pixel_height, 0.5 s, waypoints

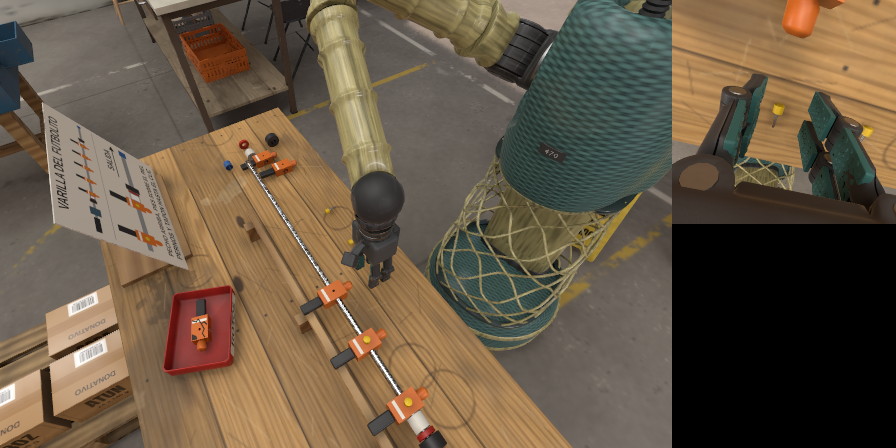R 49 666 386, 0 100 0, -51 0 86, 42. Base. Camera 734, -4 79 61, 100 4 0

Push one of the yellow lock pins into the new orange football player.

R371271054500500500487 B500500500
